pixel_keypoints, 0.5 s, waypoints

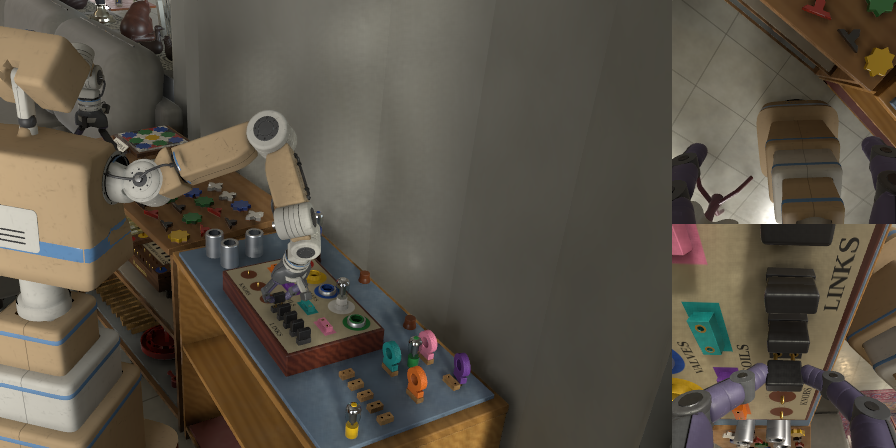R -133 173 1754, -29 59 75, -88 16 -46, 23, tips 0 -20 145, 0 20 146. L -675 -183 2066, -6 89 46, 97 16 -18, 126, tips 0 75 146, 0 -74 147. Base. Camera 1079, 6 -89 -46

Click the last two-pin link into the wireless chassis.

R458571496449603497437606501t500513496i500479492 L256340500 B500500500
